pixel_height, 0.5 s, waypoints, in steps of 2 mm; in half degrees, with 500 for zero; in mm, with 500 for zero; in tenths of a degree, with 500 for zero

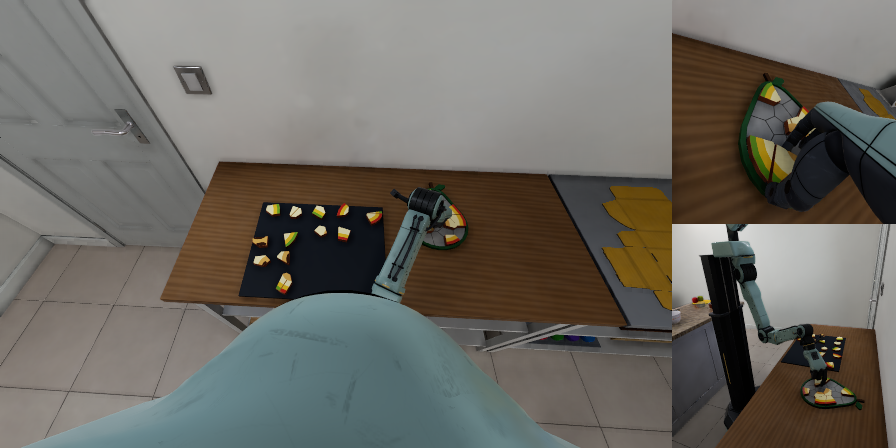R 298 753 488, -4 100 -3, 78 5 62, 34, tips 19 21 148, 20 93 150, 8 54 76, -13 52 67. Base. Camera 1632, 0 83 55, 100 0 0

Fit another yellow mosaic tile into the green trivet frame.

R421225440499500501486t500501500i500499500m500500501r500500500 B500500500
